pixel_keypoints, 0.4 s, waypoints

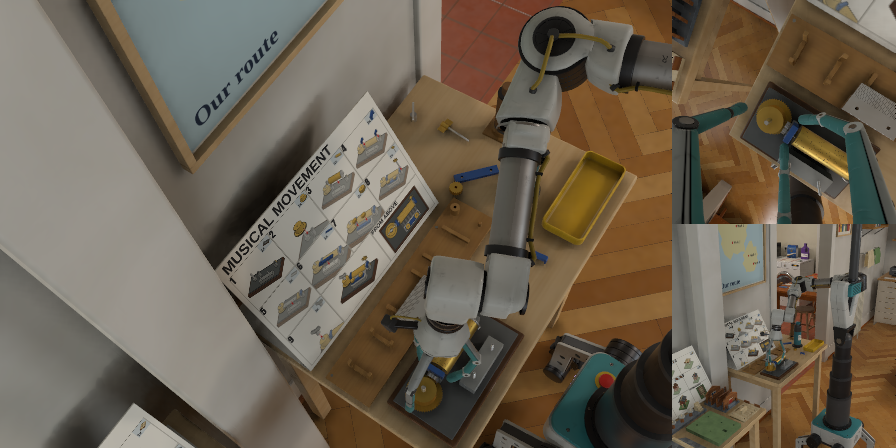R 164 258 1278, 1 59 81, 58 -66 48, 75, tips 0 -69 199, 27 17 200, -27 16 200. Base. Camera 2134, -12 -45 -88

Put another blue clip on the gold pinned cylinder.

R603674492580753493608693491t500507500i500499499m500499500
